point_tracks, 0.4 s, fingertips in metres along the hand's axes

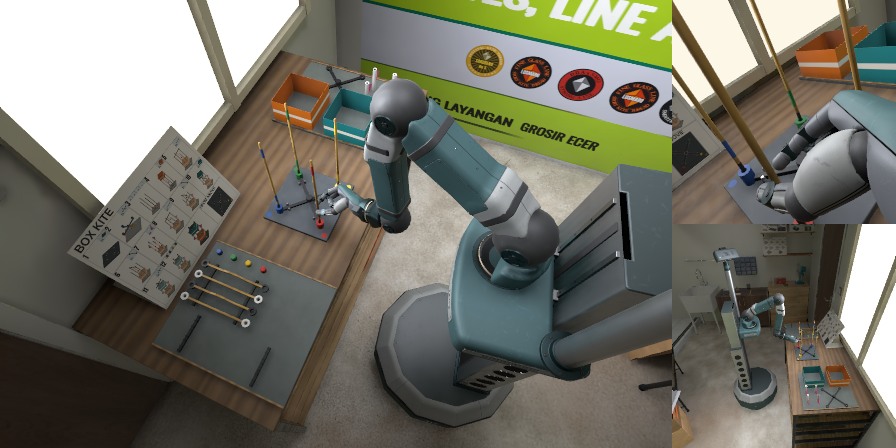R -46 -49 1110, -86 33 39, -9 -85 51, 6, tips 15 31 124, 15 62 125, 6 41 67. Base. Camera 1076, -3 -48 -88
0: (356.1, 190.5, 1.063)
1: (319.0, 209.7, 1.103)
2: (318.4, 202.0, 1.117)
3 thumb: (0.015, 0.031, 0.124)
4 index: (0.015, 0.062, 0.125)
5 middle: (0.006, 0.041, 0.067)
base: (0.000, 0.000, 0.000)

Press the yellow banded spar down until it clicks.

0: (357.8, 189.8, 1.060)
1: (320.6, 209.0, 1.100)
2: (320.0, 201.0, 1.114)
3 thumb: (0.015, 0.030, 0.124)
4 index: (0.015, 0.063, 0.125)
5 middle: (0.006, 0.042, 0.072)
